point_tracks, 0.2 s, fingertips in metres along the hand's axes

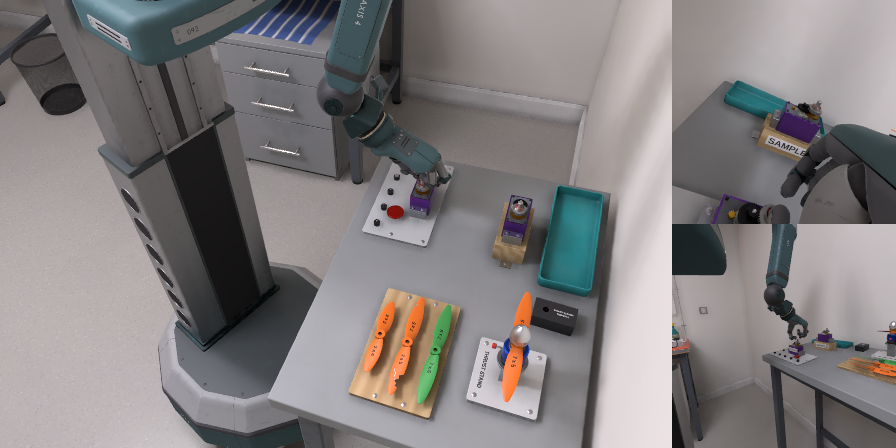R 159 -77 1087, 26 48 84, 80 37 -46, 3, tips 18 34 105, 18 60 107, 7 43 67. Base. Camera 844, -6 -66 -75
0: (413.5, 140.2, 0.986)
1: (417.8, 177.9, 1.092)
2: (429.1, 182.3, 1.081)
3 thumb: (0.018, 0.034, 0.105)
4 index: (0.018, 0.060, 0.107)
5 middle: (0.007, 0.043, 0.067)
base: (0.000, 0.000, 0.000)

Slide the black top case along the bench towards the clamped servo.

0: (417.6, 133.5, 0.965)
1: (421.4, 172.5, 1.071)
2: (433.9, 177.5, 1.059)
3 thumb: (0.018, 0.032, 0.106)
4 index: (0.018, 0.062, 0.108)
5 middle: (0.007, 0.043, 0.072)
